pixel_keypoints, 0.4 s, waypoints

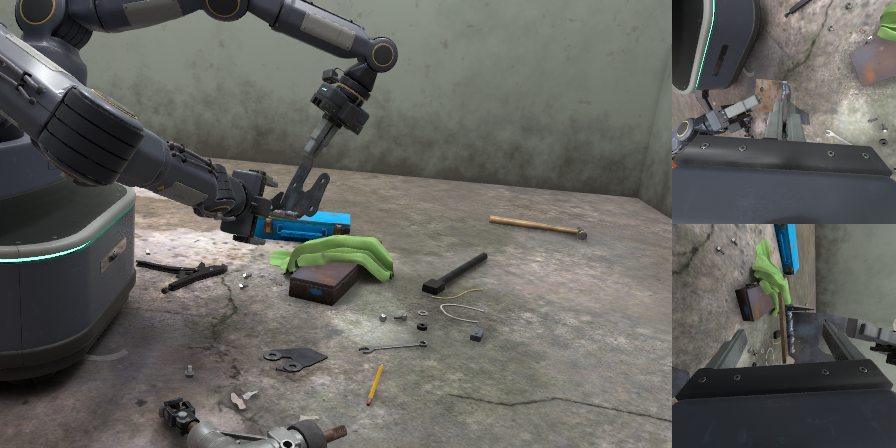R -134 -22 1313, 29 14 95, 21 -98 8, 100. L -45 -148 1378, -56 83 5, 66 40 64, 3. Camera 612, 9 -95 -28

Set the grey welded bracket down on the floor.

R405466507426513508435452506 L510311500479390498473383501
